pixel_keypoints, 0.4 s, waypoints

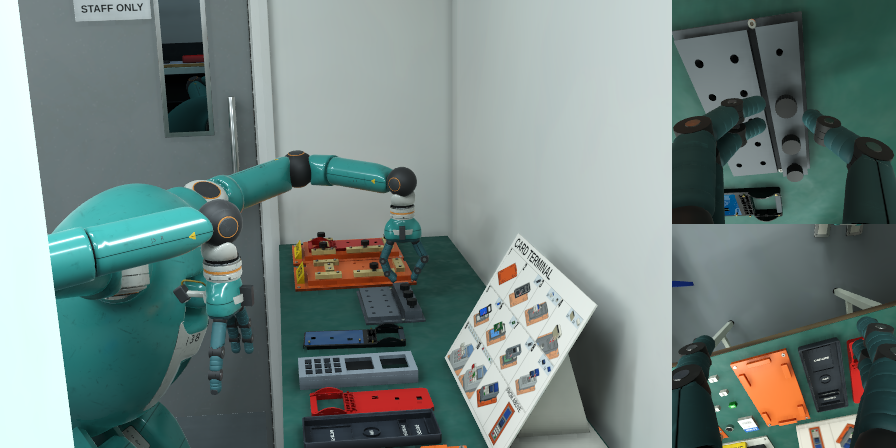R -171 224 1346, 4 96 26, 17 -27 95, 126, tips 0 -75 146, 12 74 147, -12 74 147. L 167 125 2071, 4 97 25, 99 -1 -11, 34, tips 0 26 145, 12 -25 146, -12 -25 147. Base. Camera 720, -4 -97 -25

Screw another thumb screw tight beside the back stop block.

R388601500 L566518503576588503557588502t500500500i500500500m500500500 B500500500
